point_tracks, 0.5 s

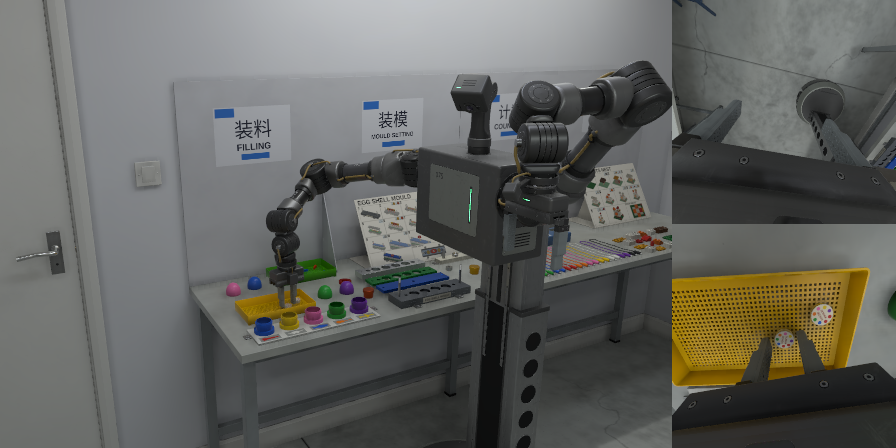R -165 265 2060, 1 96 28, 79 -18 59, 35. L 368 55 1136, 1 96 28, -46 -25 85, 110. Base. Camera 1660, 0 -96 -28
0: (285.6, 267.7, 2.026)
1: (279.8, 302.8, 2.044)
2: (293.3, 298.7, 2.076)
10: (536.4, 190.1, 1.102)
11: (506.5, 242.8, 1.191)
12: (557.6, 262.8, 1.080)
base: (0.000, 0.000, 0.000)

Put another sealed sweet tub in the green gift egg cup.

0: (286.0, 269.4, 2.028)
1: (281.7, 304.0, 2.049)
2: (292.2, 300.8, 2.074)
10: (536.5, 190.1, 1.102)
11: (506.5, 242.8, 1.191)
12: (557.6, 262.9, 1.080)
